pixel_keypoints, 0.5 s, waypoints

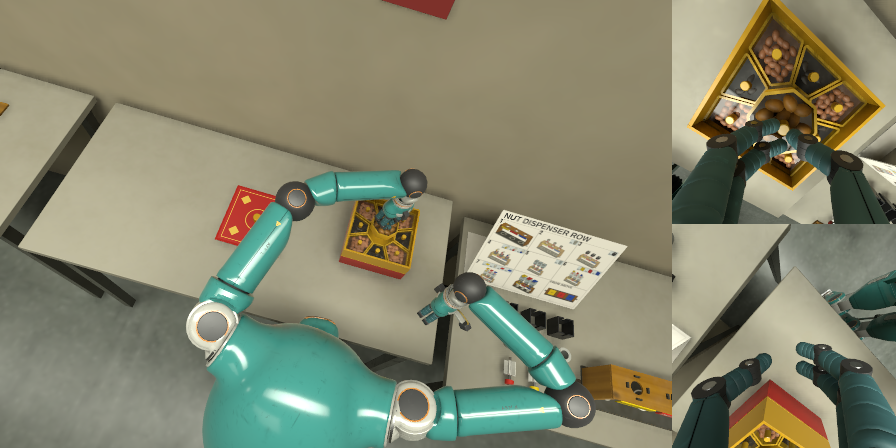R 271 247 1102, -15 43 89, -83 43 -35, 26, tips 0 -22 146, 12 21 147, -12 21 147. L 161 -4 1189, -14 42 90, 92 -28 27, 2, tips 0 11 145, 12 -12 147, -12 -3 144. Base. Camera 1208, 14 -42 -89

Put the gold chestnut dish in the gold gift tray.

R611613500601622501587636498t500500500i500500500m500500500 L558475512552499510548501513t500496499i500507497m500499501 B500500500
